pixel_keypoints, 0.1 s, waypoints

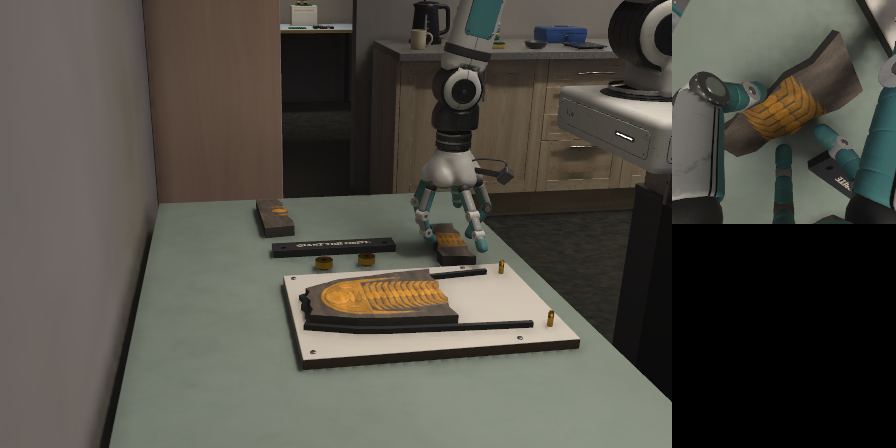R 197 12 1282, -1 94 34, -100 0 -2, 61, tips 0 -38 147, 113 -37 129, 23 31 147, -23 31 147, -113 -37 129. Base. Camera 1332, 1 -94 -34

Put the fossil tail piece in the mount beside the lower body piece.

R614422504630519504589519504t500505500i500500500m497496500r503496500l501501500 B501500500
